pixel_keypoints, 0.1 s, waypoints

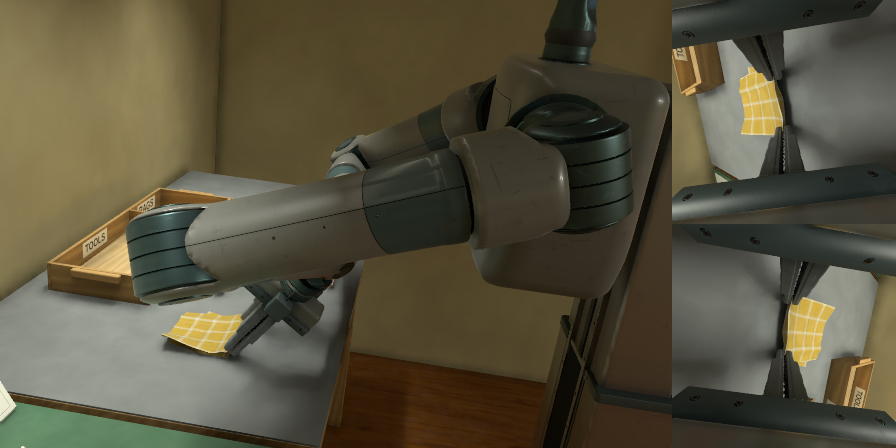R -163 174 1184, -67 70 23, -74 -66 -13, 3. L -175 210 1084, -65 65 41, 74 66 13, 3. Base. Camera 604, 10 -94 -34

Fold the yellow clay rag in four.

R457573502418642500412632501 L442620501404686500397676501 B500499500
